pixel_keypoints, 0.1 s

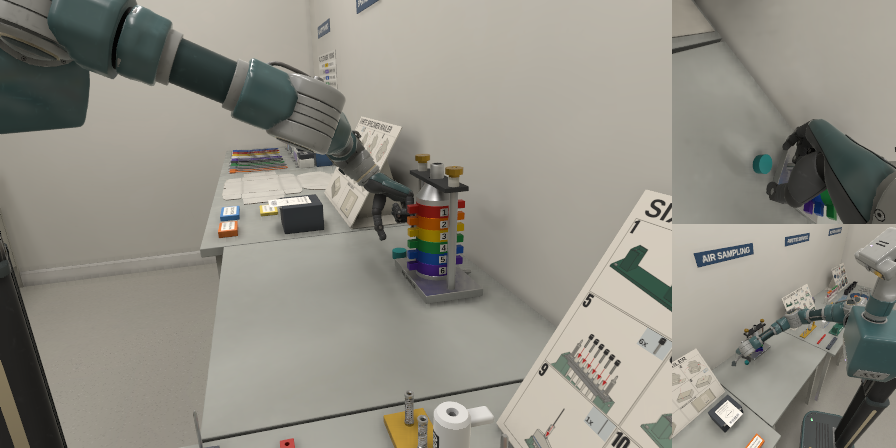R 138 18 979, 11 99 -3, 98 -10 16, 35, tips 15 12 124, 15 81 125, 6 43 75, -10 40 66, -21 39 60. Base. Camera 388, -5 -95 -31

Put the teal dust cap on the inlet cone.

R554435501548516501574511502t500500500i500500500m500500500r500500500l500500500 B500500500
